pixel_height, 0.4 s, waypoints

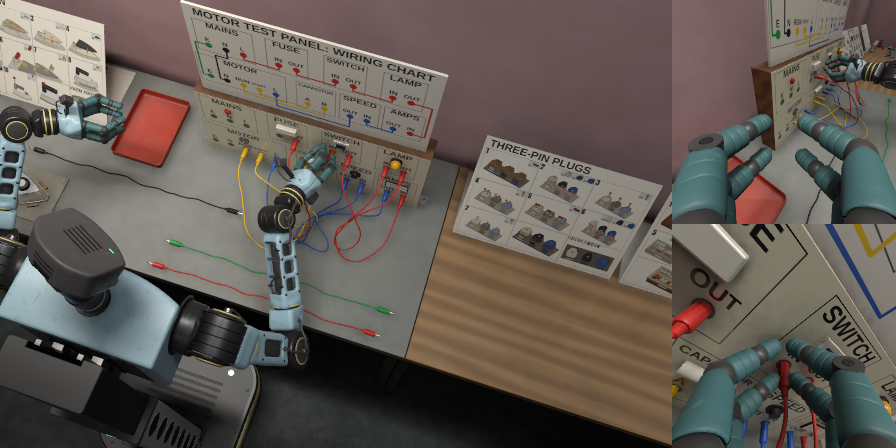R 5 1492 815, 49 15 86, 64 -73 -24, 3, tips 18 -10 131, 19 9 131, -19 11 131, -19 -11 131. L -483 1410 863, 92 29 27, 28 0 -96, 22, tips 19 19 131, 19 -19 131, -19 -19 131, -19 19 131. Base. Camera 1682, 2 92 39, 100 -2 0

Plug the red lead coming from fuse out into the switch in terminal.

R323154189500500500532t500484500i500517500m500492491r500509490 L118116271500500500501t500500500i500500500m500500500r500501500 B500500500
